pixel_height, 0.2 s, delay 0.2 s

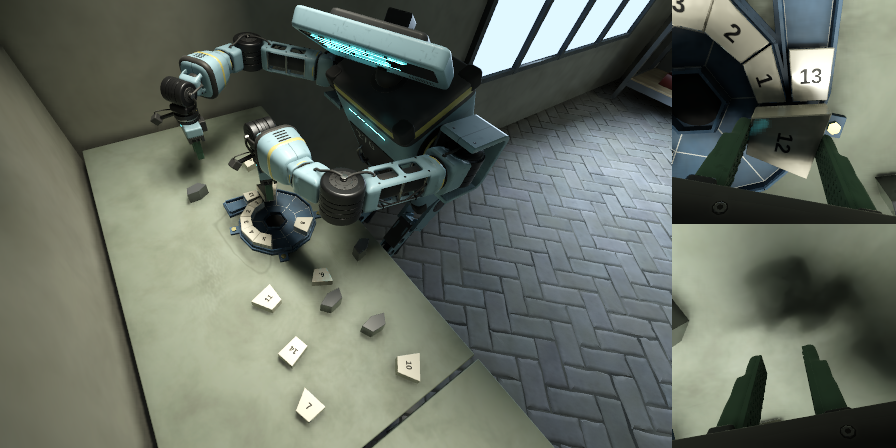R -402 694 836, 0 100 0, -52 0 86, 33. L -156 709 696, -1 100 1, -29 -1 96, 57. Base. Camera 768, 6 78 63, 100 -8 0

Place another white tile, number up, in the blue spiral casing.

R198151075 L267192044500500500490 B500500500
